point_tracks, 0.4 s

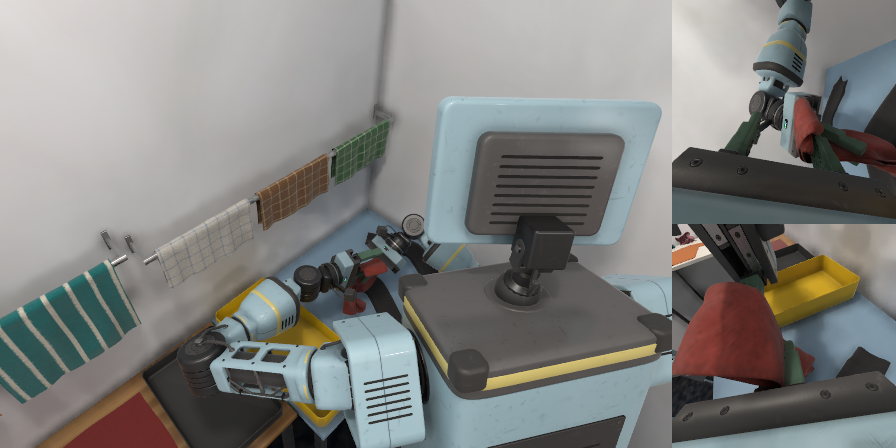R 78 156 1217, -71 71 2, -57 -58 58, 5. L 103 99 1143, 85 -24 47, -20 67 71, 60. Base. Camera 1099, 2 -72 -70
0: (391.2, 247.5, 1.215)
1: (364.5, 279.3, 1.210)
2: (359.4, 273.8, 1.224)
10: (335.5, 272.3, 1.087)
11: (369.1, 267.9, 1.172)
12: (376.8, 250.0, 1.115)
base: (0.000, 0.000, 0.000)

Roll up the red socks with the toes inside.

0: (390.4, 249.9, 1.223)
1: (363.8, 281.6, 1.218)
2: (358.7, 276.1, 1.232)
10: (335.5, 272.3, 1.087)
11: (369.1, 268.0, 1.172)
12: (376.8, 250.0, 1.115)
